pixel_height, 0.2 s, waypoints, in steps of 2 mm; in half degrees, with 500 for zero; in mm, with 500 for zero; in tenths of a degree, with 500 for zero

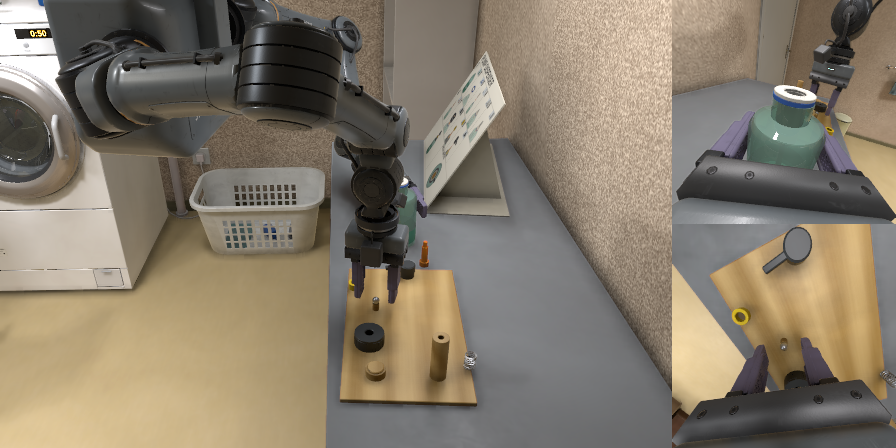R 54 605 806, 0 100 0, 96 0 -28, 47. L 115 573 1017, 24 7 -97, -97 0 -24, 79. Base. Camera 1454, -1 51 86, 100 2 0

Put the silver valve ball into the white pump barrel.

R375294419500500500479 L400211440500500500490
